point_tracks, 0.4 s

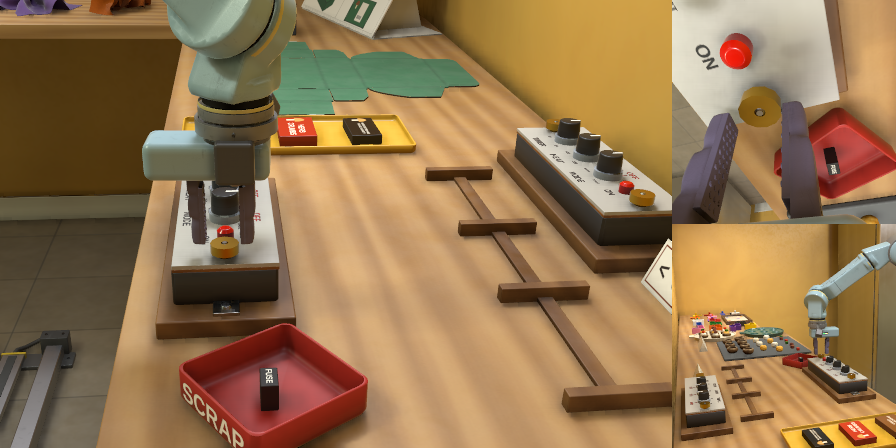R -86 4 723, -2 91 42, 100 0 5, 30. Camera 398, 3 -91 -42
0: (234.6, 97.4, 0.672)
1: (210.9, 227.6, 0.722)
2: (267.2, 227.4, 0.725)

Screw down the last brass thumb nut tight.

0: (228.1, 93.8, 0.683)
1: (215.4, 231.9, 0.715)
2: (249.8, 212.7, 0.753)
